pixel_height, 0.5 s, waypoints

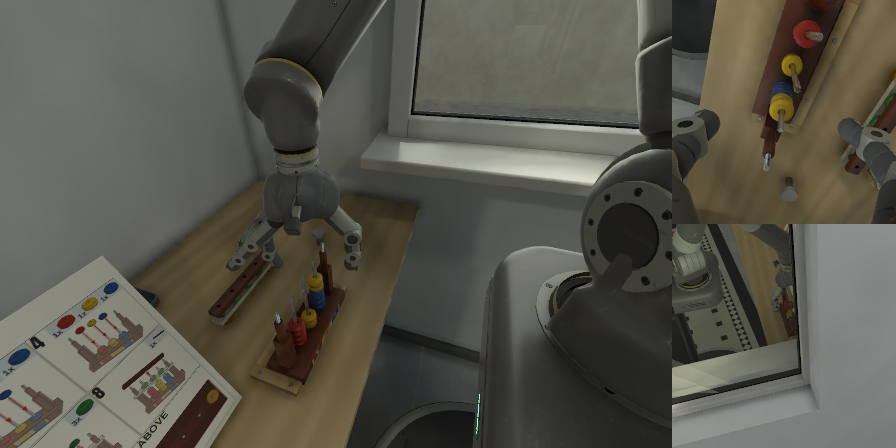R -61 354 388, 0 100 0, -100 0 8, 108, tips 0 -71 176, 30 125 156, 0 61 178, -30 124 157. Base. Camera 511, -3 59 81, 100 5 0

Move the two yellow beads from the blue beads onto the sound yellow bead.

R313273115500500500462t500516499i500500500m500477500r500500501 B500500500
